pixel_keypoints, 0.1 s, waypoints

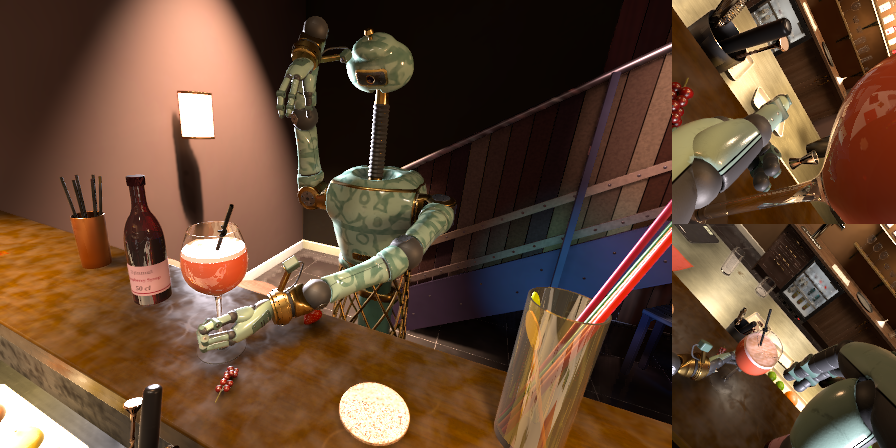R -79 -234 673, -5 95 31, -39 27 -88, 81, tips 13 -10 103, 18 89 104, 3 90 105. L -224 148 527, -97 -24 3, 20 -70 69, 0, tips 54 -80 67, 19 -53 79, 4 -54 83. Camera 388, 5 -95 -31

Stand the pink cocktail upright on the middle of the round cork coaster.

R462239499473335499449332499 L428650521t499499499i500506492m500506491
